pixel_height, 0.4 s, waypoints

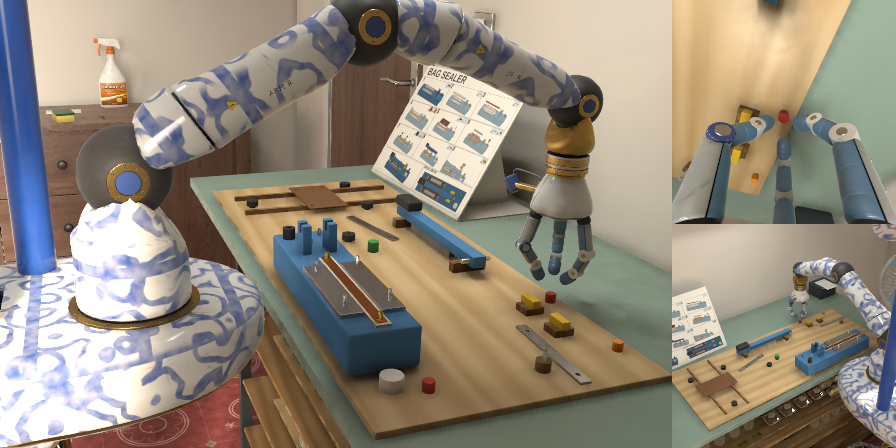R 333 410 1007, -1 100 -1, 99 1 17, 26, tips 0 -21 147, 18 10 147, -18 10 147. Base. Camera 470, 1 32 95, 100 -2 0

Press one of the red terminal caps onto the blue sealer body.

R552286034500500500494t500504500i497498500m504498500 B500500500
